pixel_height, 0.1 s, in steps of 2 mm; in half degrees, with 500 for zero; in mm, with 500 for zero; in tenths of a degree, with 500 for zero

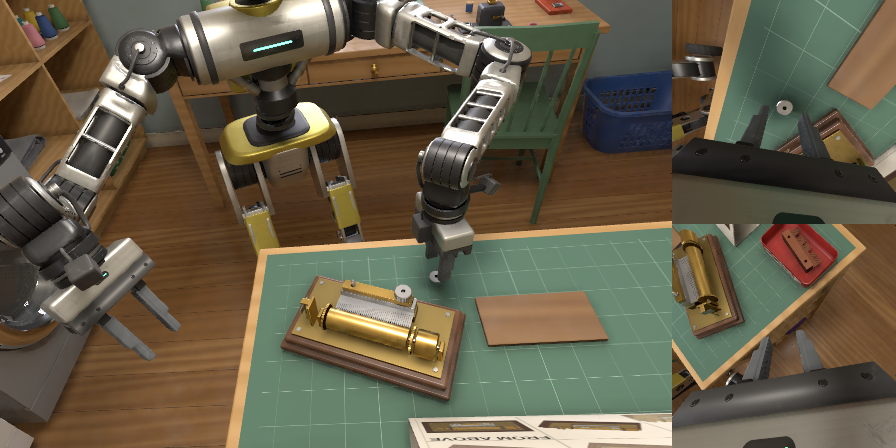R -274 452 280, 44 87 -24, -48 0 -88, 35. L 120 561 463, 0 100 0, 23 0 -97, 42. Base. Camera 1413, -7 70 71, 100 10 0

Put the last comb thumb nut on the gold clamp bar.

L437266421 B500500500
